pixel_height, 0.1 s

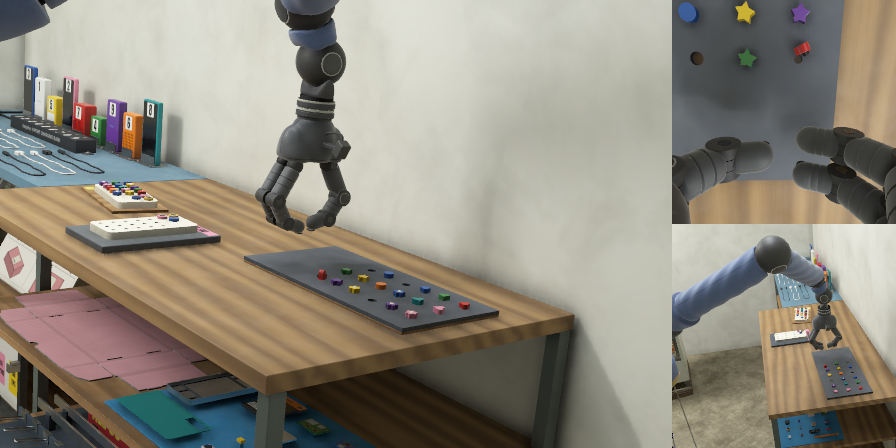R -21 362 1537, -3 100 -1, -81 -3 -58, 16, tips 0 -20 159, 15 19 160, -15 18 160. Base. Camera 429, 2 22 97, 100 -9 0

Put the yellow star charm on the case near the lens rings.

R321233066500481498501t500500501i500500501m500500500 B500500500
